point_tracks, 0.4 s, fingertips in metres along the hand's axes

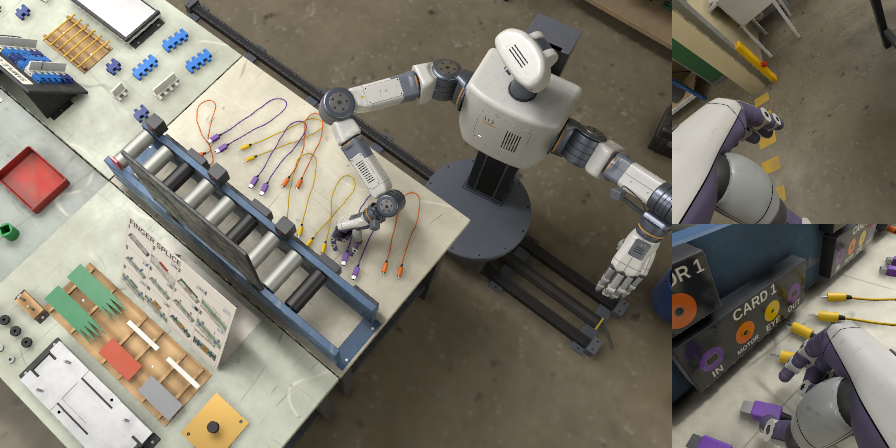R 23 79 1963, -17 83 53, -94 -29 16, 22, tips 15 22 124, 15 72 125, 6 44 74, -10 40 66, -21 39 59. L 651 106 1515, 3 38 93, 52 -80 31, 96, tips 15 12 123, 21 -106 124, 4 -106 125, -13 -107 122, -28 -104 102. Base. Camera 1880, -3 -38 -93
0: (349.8, 215.8, 1.900)
1: (349.1, 250.8, 1.959)
2: (336.2, 246.7, 1.966)
3 thumb: (0.015, 0.022, 0.124)
4 index: (0.015, 0.072, 0.125)
5 middle: (0.006, 0.044, 0.074)
6 ring: (-0.010, 0.040, 0.066)
7 little: (-0.021, 0.039, 0.059)
10: (630.4, 250.6, 1.404)
11: (619.8, 247.9, 1.533)
12: (600.8, 288.1, 1.497)
13 thumb: (0.015, 0.012, 0.123)
14 index: (0.021, -0.106, 0.124)
15 middle: (0.004, -0.106, 0.125)
16 ring: (-0.013, -0.107, 0.122)
17 little: (-0.028, -0.104, 0.102)
base: (0.000, 0.000, 0.000)

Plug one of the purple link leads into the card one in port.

0: (352.0, 218.5, 1.907)
1: (352.3, 253.1, 1.968)
2: (339.3, 249.6, 1.973)
3 thumb: (0.015, 0.021, 0.124)
5 middle: (0.006, 0.043, 0.074)
10: (630.3, 250.6, 1.404)
11: (619.8, 247.9, 1.533)
12: (600.7, 288.0, 1.497)
